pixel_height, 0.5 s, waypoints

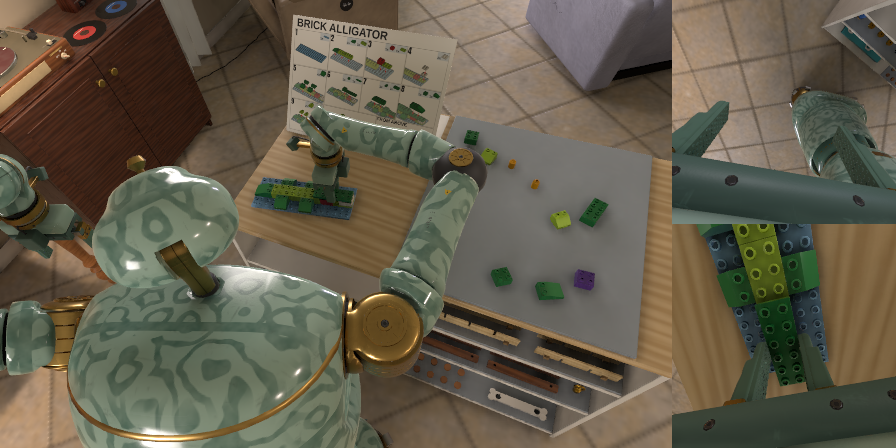R -94 813 655, -2 100 1, 23 -1 97, 31. L -579 661 429, 0 100 0, 100 0 -5, 110. Base. Camera 857, -9 82 56, 99 11 0

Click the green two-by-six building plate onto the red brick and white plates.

R333195028500500500469 L073250197 B500500500
